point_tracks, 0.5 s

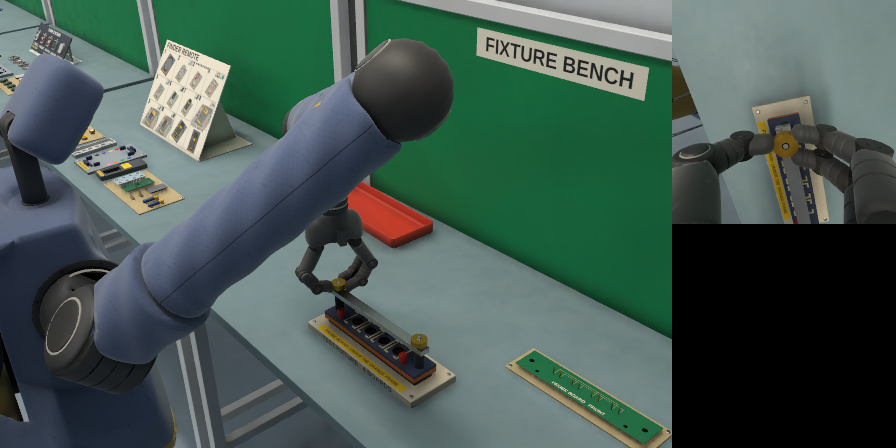R 3 125 1487, 6 87 49, 93 -23 30, 17, tips 0 -21 158, 15 18 159, -15 19 160. Base. Camera 927, -5 -87 -49
0: (333.1, 234.0, 1.429)
1: (327.9, 289.1, 1.482)
2: (345.4, 284.3, 1.493)
3: (0.000, -0.021, 0.158)
4: (0.015, 0.018, 0.159)
5: (-0.015, 0.019, 0.160)
base: (0.000, 0.000, 0.000)

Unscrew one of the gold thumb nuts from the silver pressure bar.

0: (333.0, 233.1, 1.430)
1: (325.2, 286.9, 1.487)
2: (348.3, 285.0, 1.488)
3: (0.000, -0.025, 0.158)
4: (0.015, 0.022, 0.159)
5: (-0.015, 0.024, 0.160)
